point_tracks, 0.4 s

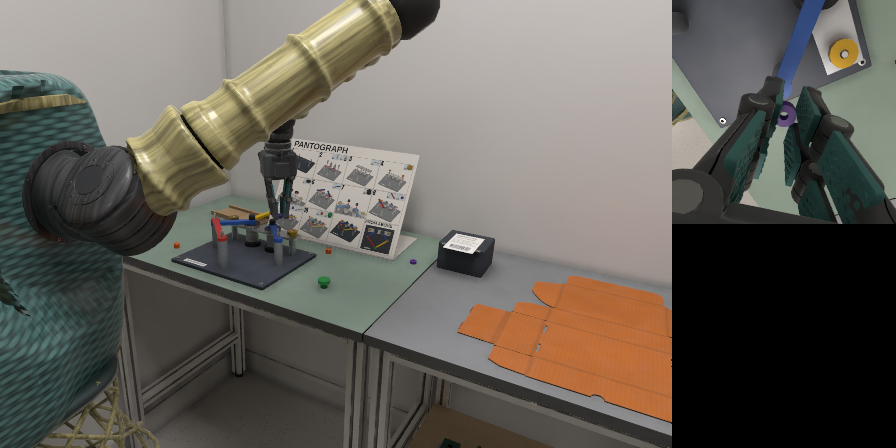R -142 -35 1271, -2 94 33, 95 -9 31, 13. Base. Camera 563, 3 -94 -34
0: (277.4, 161.5, 1.231)
1: (271.6, 209.4, 1.265)
2: (284.6, 208.3, 1.276)
base: (0.000, 0.000, 0.000)

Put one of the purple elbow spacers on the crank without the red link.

0: (276.1, 168.6, 1.236)
1: (272.6, 215.8, 1.272)
2: (280.4, 215.2, 1.279)
